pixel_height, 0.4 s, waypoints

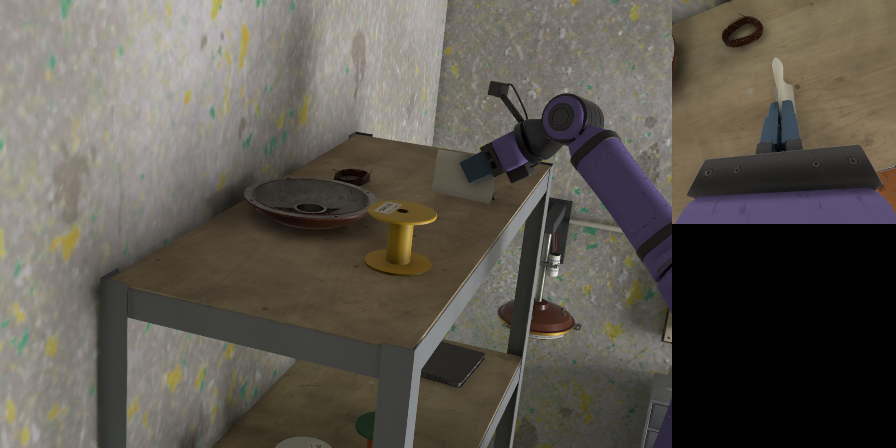R 256 434 1585, -70 58 42, 52 0 86, 2. Camera 881, 2 32 95, 100 -7 0

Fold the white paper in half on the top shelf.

R472166450500500500498
